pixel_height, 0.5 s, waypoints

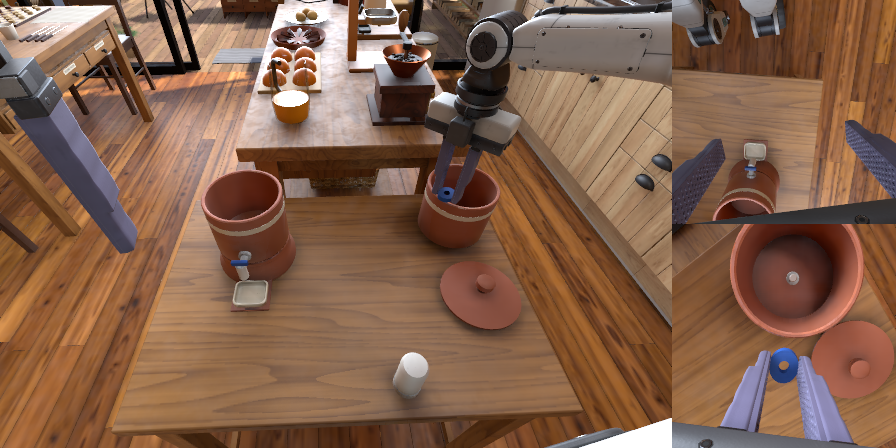R 210 408 467, 0 100 0, 76 0 -65, 29. L -239 197 156, 0 100 0, -97 0 -26, 128. Base. Head -15 47. Camera 589, 0 73 68, 100 0 0

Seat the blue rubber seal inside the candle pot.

R462186132501500499471 L023250392 B500500500 E500500
